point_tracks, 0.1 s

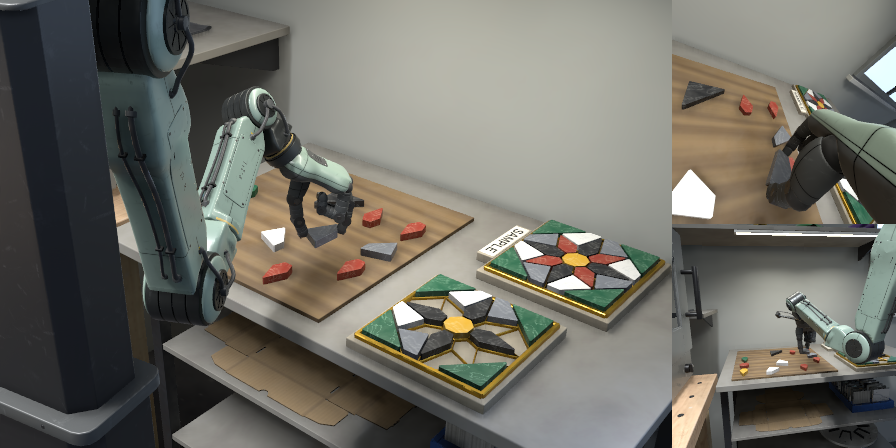R -23 4 1568, -1 88 47, 98 -8 17, 32, tips 19 20 149, 19 89 150, 8 53 77, -13 50 68. Base. Camera 821, 1 -88 -47
0: (322.0, 163.5, 1.511)
1: (307.6, 226.8, 1.564)
2: (336.4, 224.3, 1.573)
3: (0.019, 0.020, 0.149)
4: (0.019, 0.089, 0.150)
5: (0.008, 0.053, 0.077)
6: (-0.013, 0.050, 0.068)
base: (0.000, 0.000, 0.000)

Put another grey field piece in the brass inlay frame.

0: (339.2, 167.6, 1.477)
1: (327.9, 231.4, 1.532)
2: (349.1, 230.4, 1.535)
3: (0.019, 0.032, 0.147)
4: (0.020, 0.079, 0.148)
5: (0.008, 0.054, 0.075)
